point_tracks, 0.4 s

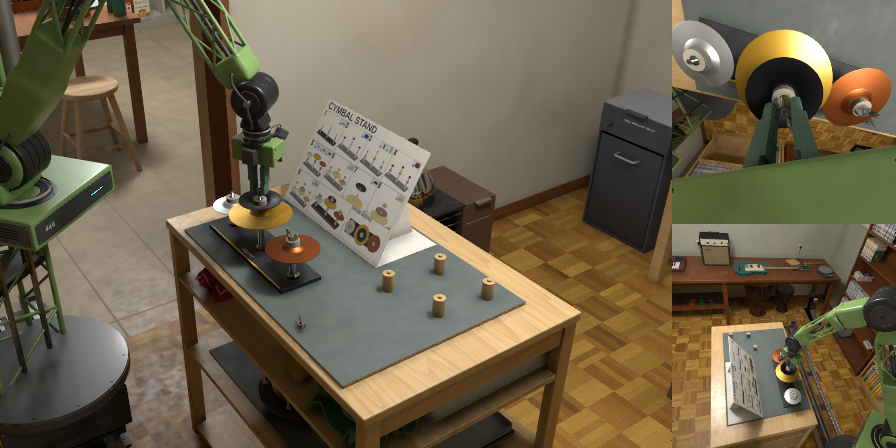R -180 -72 1856, -1 86 50, 90 22 -37, 18. Base. Camera 1805, 0 -87 -50
0: (256.4, 145.7, 1.795)
1: (251.8, 190.7, 1.863)
2: (265.6, 194.0, 1.849)
base: (0.000, 0.000, 0.000)

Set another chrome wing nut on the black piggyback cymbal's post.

0: (256.6, 150.0, 1.801)
1: (254.0, 194.6, 1.868)
2: (263.7, 198.0, 1.854)
